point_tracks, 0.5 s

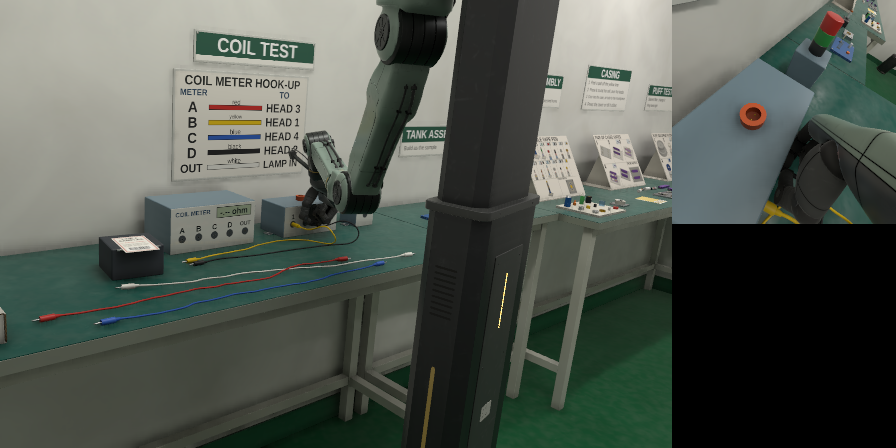R -82 6 1871, -43 90 7, 66 26 70, 0, tips 20 44 127, 25 67 131, 8 54 76, -14 51 67. Base. Camera 510, 8 -97 -25
0: (325.1, 189.2, 1.863)
1: (305.5, 224.2, 1.864)
2: (310.1, 226.0, 1.878)
3: (0.020, 0.044, 0.127)
4: (0.025, 0.067, 0.131)
5: (0.008, 0.054, 0.076)
6: (-0.014, 0.051, 0.067)
base: (0.000, 0.000, 0.000)

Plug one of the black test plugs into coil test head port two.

0: (325.8, 189.6, 1.859)
1: (306.3, 224.7, 1.860)
2: (310.9, 226.5, 1.874)
3: (0.024, 0.058, 0.120)
4: (0.028, 0.051, 0.121)
5: (0.008, 0.053, 0.077)
6: (-0.013, 0.050, 0.068)
base: (0.000, 0.000, 0.001)
